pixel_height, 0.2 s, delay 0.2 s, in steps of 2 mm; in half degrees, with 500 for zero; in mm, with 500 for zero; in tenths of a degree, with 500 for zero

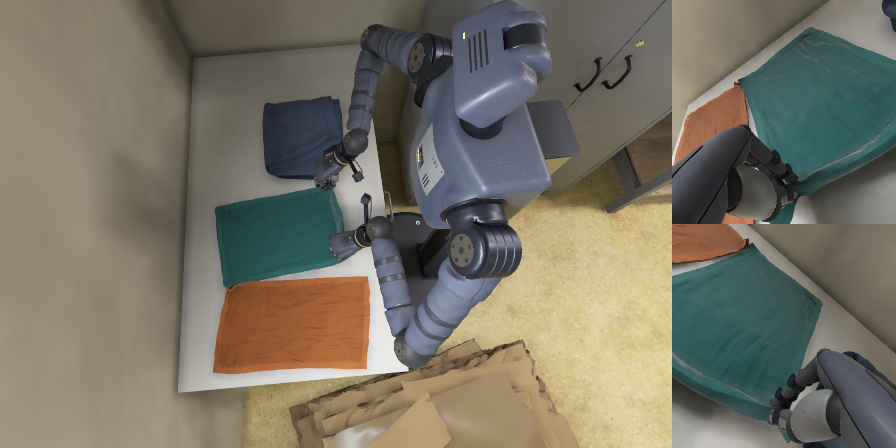R -50 1162 544, 6 100 -6, -97 4 -23, 0, tips 17 37 125, 22 52 126, 9 53 126, -12 47 121, -28 49 109. L -3 1162 336, 2 100 7, 99 -4 16, 0, tips 14 -38 124, 21 -52 126, 3 -50 124, -13 -47 122, -28 -49 109. Base. Camera 2025, -2 94 33, 100 2 0

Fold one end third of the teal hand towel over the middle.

R326185436501500498499t505546473i497473486m496486493r500500500l500500500 L340244436501500497500t506458475i497527486m501510495l500500500 B500500500
